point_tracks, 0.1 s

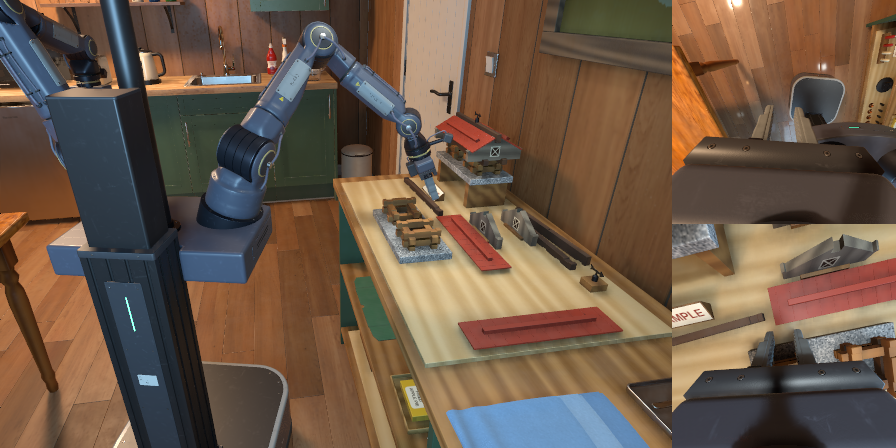R 283 -90 1305, 39 82 42, 3 44 -90, 28. L -713 -293 1352, 1 90 44, 99 3 -10, 29. Base. Camera 610, -1 -90 -44
0: (419.4, 155.4, 1.255)
1: (430.3, 188.9, 1.326)
2: (434.0, 195.1, 1.284)
10: (88.5, 84.9, 1.299)
11: (106.4, 126.1, 1.350)
12: (91.1, 125.9, 1.355)
base: (0.000, 0.000, 0.000)

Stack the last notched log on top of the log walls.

0: (422.6, 154.5, 1.259)
1: (434.5, 189.0, 1.324)
2: (435.5, 195.2, 1.282)
